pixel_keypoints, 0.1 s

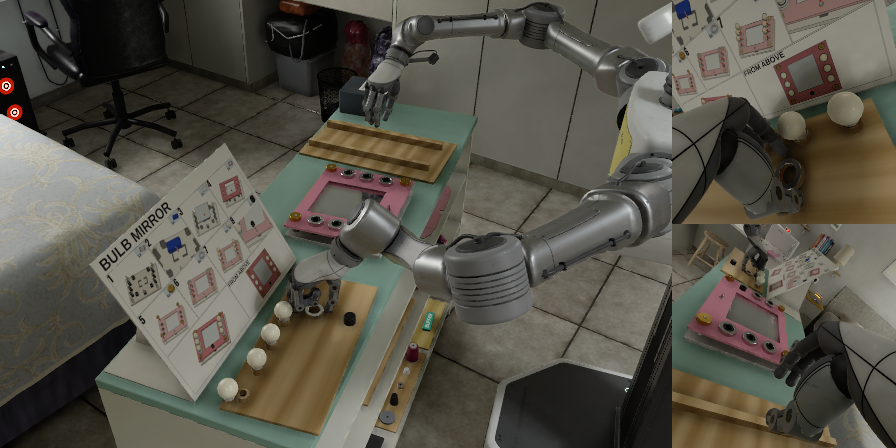R 116 -276 1735, -11 88 47, -61 31 -72, 36, tips 14 25 134, 26 77 136, 6 76 135, -11 44 71. L -45 162 1306, 0 81 59, 100 -5 6, 28, tips 14 -20 134, 17 -81 135, 7 -47 80, -11 -44 71. Base. Camera 1740, -1 -81 -59

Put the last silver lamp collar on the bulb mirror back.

R550275500550338502536345498t500499500m500501501r500500500 L476552500490621500463623500t500500500i500500500m500500499r500500499 B500500500
